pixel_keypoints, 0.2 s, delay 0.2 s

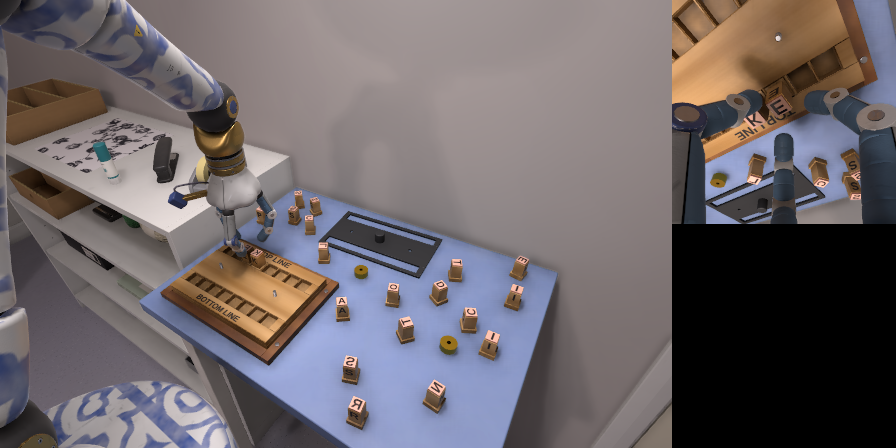R -167 29 710, 6 80 59, 11 -60 80, 40, tips 0 -29 147, 24 14 146, -24 14 147. Base. Camera 510, -6 -80 -60

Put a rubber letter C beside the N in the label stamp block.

R429410556426503560451481542t500500500i501501500m499500500 B500500500
